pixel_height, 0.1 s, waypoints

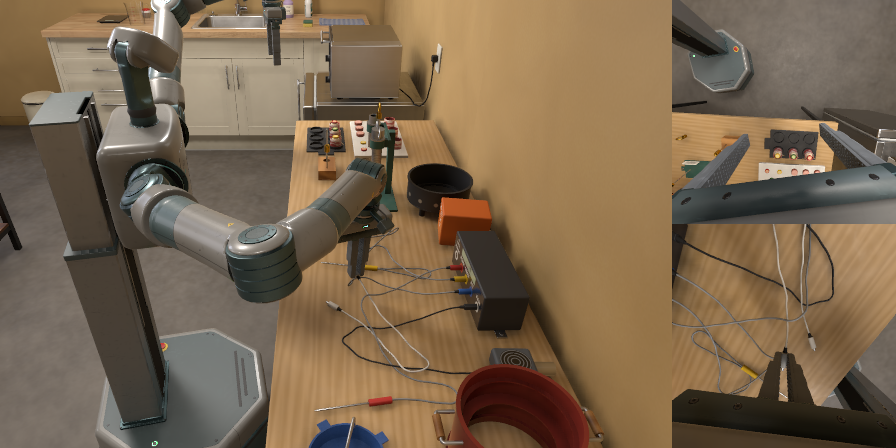R 54 732 922, -4 99 9, -93 0 -38, 11. L -211 472 1795, 0 100 0, -23 0 97, 128. Base. Camera 814, 1 55 84, 100 -1 0

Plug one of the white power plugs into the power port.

R368260097500539501489 L274055342 B500500500
